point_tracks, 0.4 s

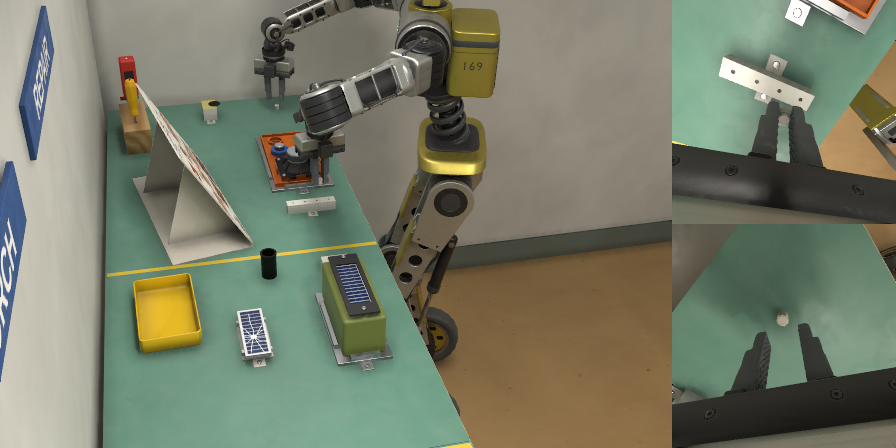R -184 -388 2514, 0 84 54, 95 17 -25, 30. L -40 -111 2013, -2 84 54, 92 -20 34, 12. Base. Camera 1090, 1 -84 -54
0: (273.0, 57.7, 2.449)
1: (266.7, 94.2, 2.520)
2: (282.1, 96.2, 2.508)
10: (318.9, 132.9, 1.948)
11: (324.8, 176.1, 2.019)
12: (312.6, 178.5, 2.008)
base: (0.000, 0.000, 0.000)

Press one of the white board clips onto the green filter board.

0: (272.9, 57.8, 2.450)
1: (266.6, 94.2, 2.521)
2: (282.0, 96.3, 2.509)
10: (331.3, 112.1, 2.033)
11: (334.8, 154.8, 2.101)
12: (327.2, 155.9, 2.095)
